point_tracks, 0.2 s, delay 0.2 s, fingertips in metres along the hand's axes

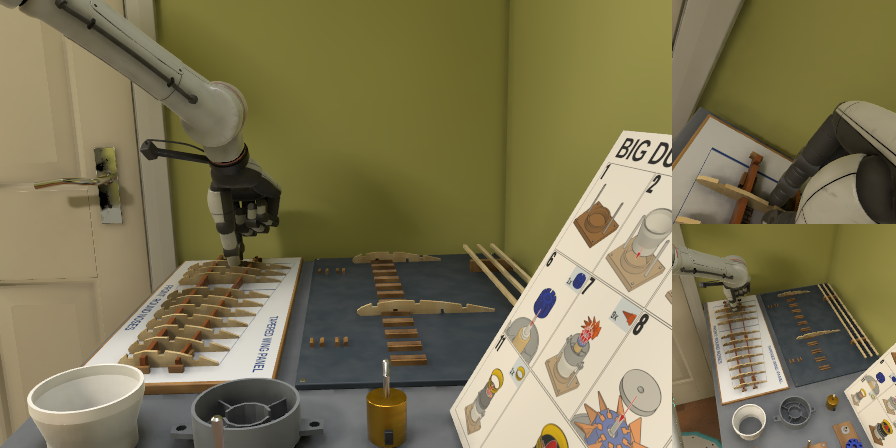R -175 58 1074, 3 97 22, 12 -23 97, 0, tips 21 49 177, 23 75 179, 9 64 89, -14 61 79, -31 59 72. Base. Camera 288, -3 -98 -19
0: (231.9, 189.1, 1.047)
1: (234.8, 257.4, 1.064)
2: (238.0, 254.2, 1.084)
3 thumb: (0.021, 0.049, 0.177)
4 index: (0.023, 0.075, 0.179)
5 middle: (0.009, 0.064, 0.089)
6 ring: (-0.014, 0.061, 0.079)
7 little: (-0.031, 0.059, 0.072)
base: (0.000, 0.000, 0.000)

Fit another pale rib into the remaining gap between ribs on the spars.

0: (232.0, 188.9, 1.047)
1: (234.1, 258.0, 1.060)
2: (238.8, 253.2, 1.089)
3 thumb: (0.021, 0.045, 0.176)
4 index: (0.021, 0.088, 0.179)
5 middle: (0.009, 0.064, 0.100)
6 ring: (-0.014, 0.059, 0.089)
7 little: (-0.030, 0.056, 0.081)
